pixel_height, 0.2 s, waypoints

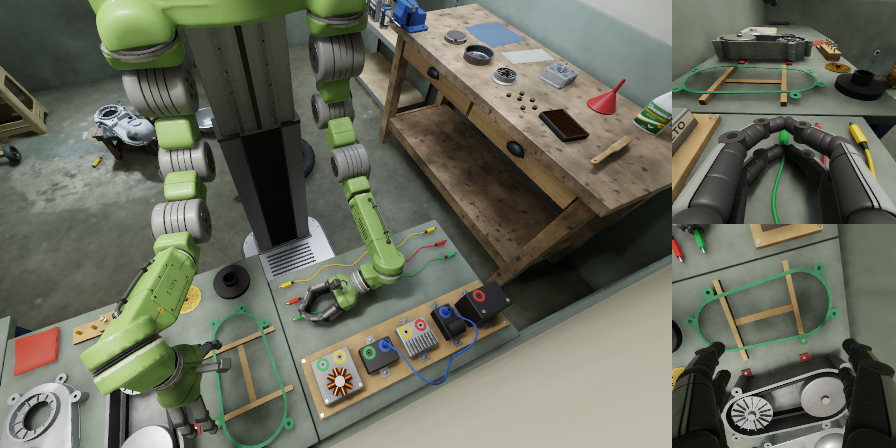R -236 670 63, 8 100 -5, 17 -6 -98, 126, tips 18 -74 147, 18 74 147, -18 74 147, -18 -74 147. L -55 803 252, -84 41 -36, -39 0 92, 0, tips 18 5 145, 18 -5 145, -18 -8 146, -18 9 147. Base. Camera 830, 2 83 56, 100 -3 0

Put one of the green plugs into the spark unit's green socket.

R204385160 L306311027t500466474i500547457m500549456r500449455 B500500500
